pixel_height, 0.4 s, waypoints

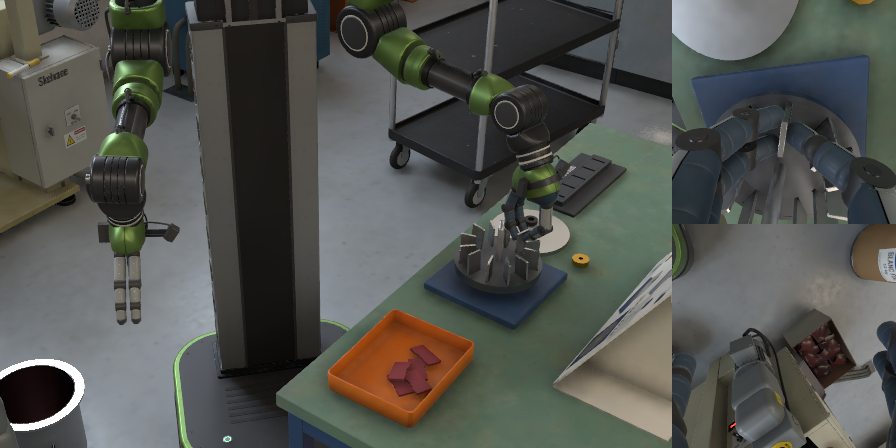R -343 1011 1299, 1 96 -27, 11 -27 -96, 126, tips 0 -75 146, 12 74 147, -12 74 147. L 336 992 1460, -7 99 10, 60 12 -79, 0, tips 0 9 146, 12 -8 147, -12 -9 147. Base. Camera 1084, 0 55 83, 100 0 0

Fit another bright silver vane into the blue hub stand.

R132296073i500500500m500500500 L524221113500500500506t500503499i500497499m500497499 B500500500
